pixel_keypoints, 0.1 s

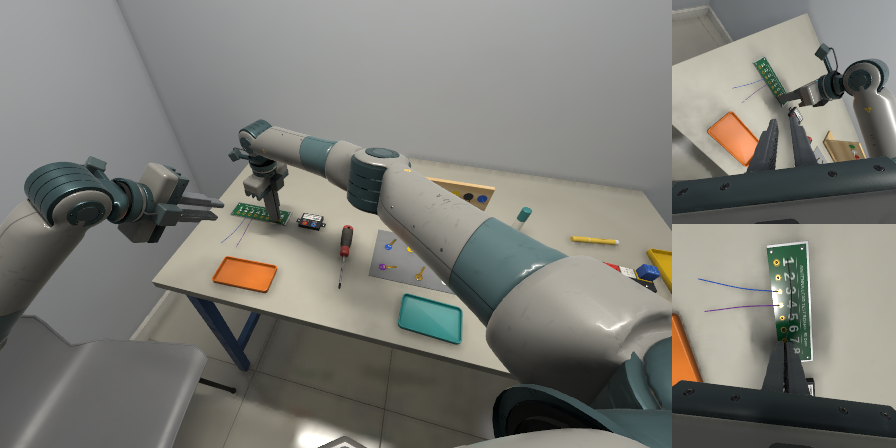R -185 -26 875, 0 69 73, 48 -64 60, 3. L -264 -31 622, 31 2 95, 52 -84 -16, 20. Camera 1442, 0 -69 -72

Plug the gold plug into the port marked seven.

R432440502437489505440486499 L329470500381465500373489500
